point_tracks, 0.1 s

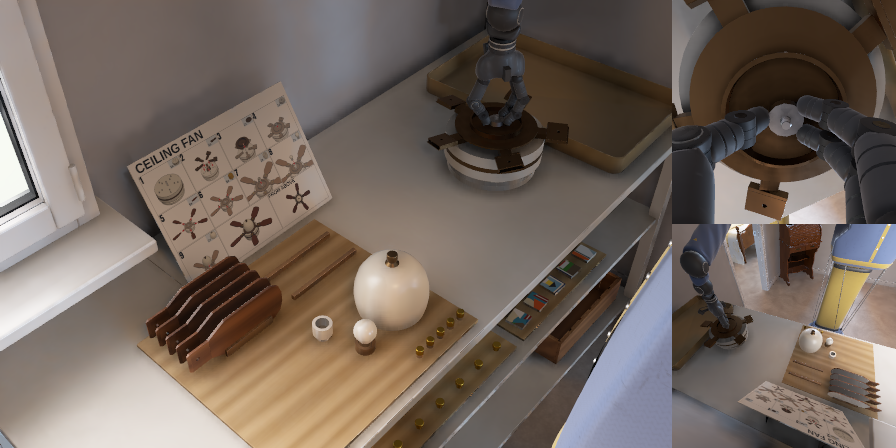R 380 -258 1859, 6 74 66, 98 -17 10, 25, tips 0 -25 177, 15 21 178, -15 24 178. Base. Camera 1996, -3 -75 -66
0: (498.9, 70.3, 1.779)
1: (486.0, 116.0, 1.857)
2: (504.2, 112.9, 1.861)
3: (0.000, -0.025, 0.177)
4: (0.015, 0.021, 0.178)
5: (-0.015, 0.024, 0.178)
base: (0.000, 0.000, 0.000)

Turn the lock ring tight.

0: (498.8, 69.9, 1.780)
1: (488.7, 113.8, 1.863)
2: (501.6, 114.9, 1.856)
3: (0.000, -0.015, 0.174)
4: (0.015, 0.017, 0.177)
5: (-0.015, 0.017, 0.176)
